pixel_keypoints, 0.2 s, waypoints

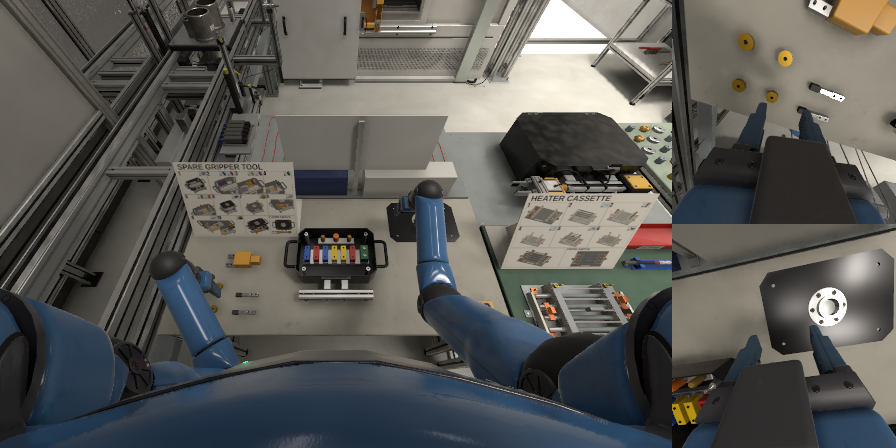R 264 -45 950, 0 20 98, 100 0 0, 70. L -399 220 799, 0 53 85, 98 -15 9, 48. Base. Head 0 58. Camera 906, 0 -53 -85

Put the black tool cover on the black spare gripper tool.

R592467517569477517593476516 L354583500 B500500500 E500500
